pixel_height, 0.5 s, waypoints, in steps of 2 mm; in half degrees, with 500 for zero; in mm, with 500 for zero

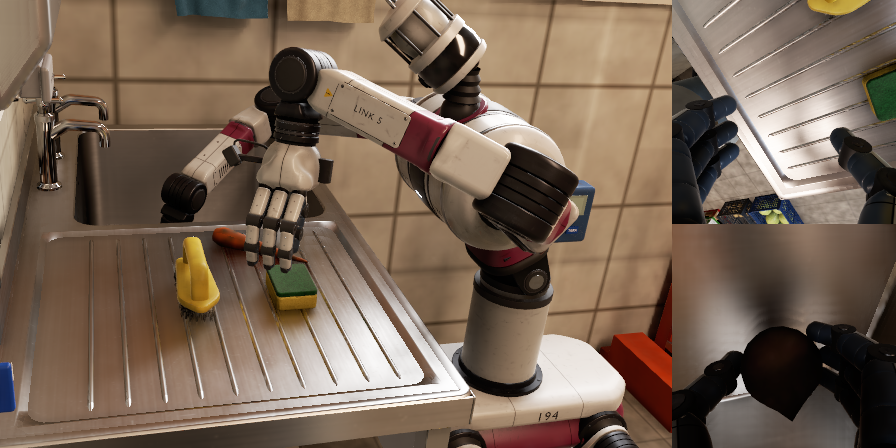R -323 844 1446, -25 94 -22, 27 -15 -95, 62, tips 0 -42 145, 23 27 146, 0 37 147, -23 34 146. L -35 466 949, -6 98 -21, 27 22 94, 79, tips 0 50 145, 23 -47 147, 0 -47 147, -23 -47 146. Camera 1512, 3 41 91, 100 -8 0

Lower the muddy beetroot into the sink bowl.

R151303325500500500502t500498500i500502500m500502500r500502500 L282248523500500500501t500500500i500500500m500500500r500500500
